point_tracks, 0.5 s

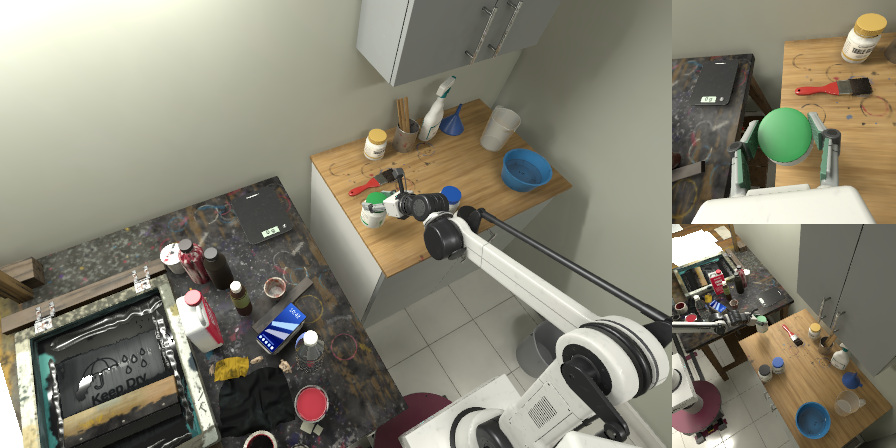R 127 -77 1169, -49 -13 86, 79 -48 38, 69. Base. Camera 1101, 7 -54 -84
0: (397.8, 202.3, 1.066)
1: (363.7, 205.7, 1.153)
2: (384.1, 193.2, 1.186)
base: (0.000, 0.000, 0.000)

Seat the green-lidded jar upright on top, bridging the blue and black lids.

0: (405.8, 199.5, 1.059)
1: (372.5, 201.7, 1.149)
2: (391.2, 191.1, 1.178)
